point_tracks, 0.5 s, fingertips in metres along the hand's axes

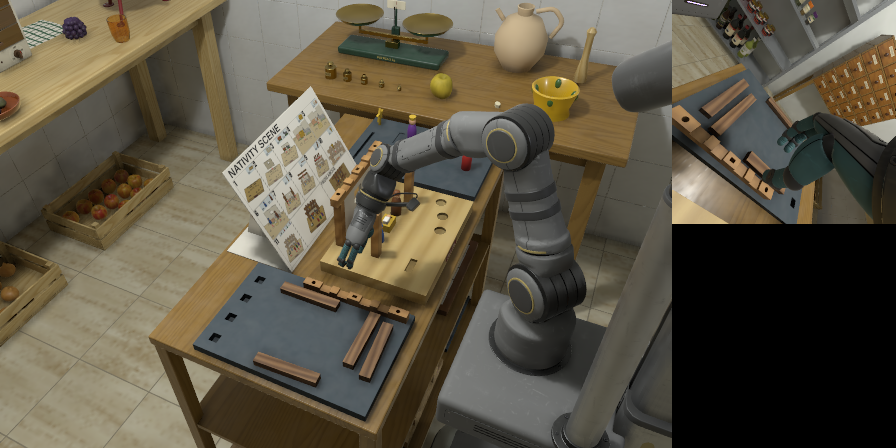R 39 69 1252, -12 66 74, -53 59 -61, 36, tips 12 15 105, 18 64 105, 3 64 105. Base. Camera 1052, -5 -74 -67
0: (362.2, 217.8, 1.163)
1: (360.1, 247.4, 1.269)
2: (346.5, 263.9, 1.235)
3 thumb: (0.012, 0.015, 0.105)
4 index: (0.018, 0.064, 0.105)
5 middle: (0.003, 0.064, 0.105)
base: (0.000, 0.000, 0.000)

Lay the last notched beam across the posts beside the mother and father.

0: (363.7, 254.2, 1.221)
1: (359.8, 279.7, 1.327)
2: (348.9, 297.2, 1.290)
4 index: (0.018, 0.065, 0.106)
